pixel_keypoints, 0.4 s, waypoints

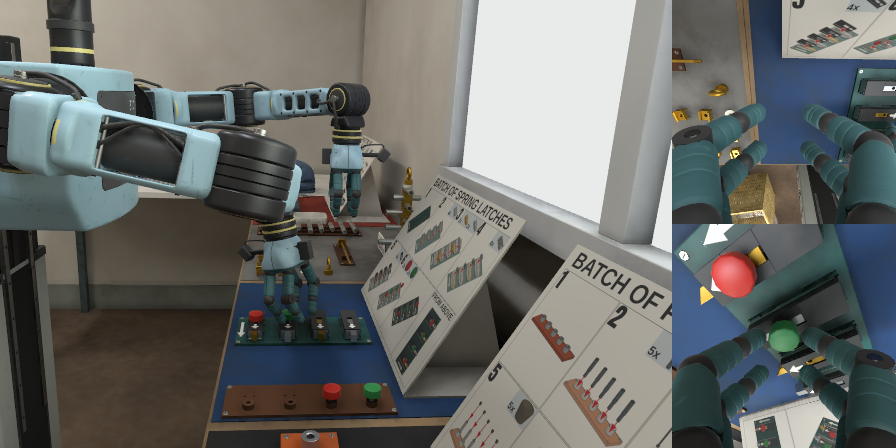R -69 153 928, 18 97 13, 43 -20 88, 28, tips 18 -22 131, 19 23 131, -19 22 131, -19 -22 131. L 16 -34 1116, -4 97 23, 10 23 -97, 30, tips 19 23 131, 19 -23 131, -19 -23 131, -19 23 131. Base. Camera 419, 4 -97 -24

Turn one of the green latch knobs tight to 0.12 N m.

R446530499456633509463626488t501504500i500495500m500492500r500508500 L509389499508479497505471502t500501500i500500500m500500500r500501500 B500500500
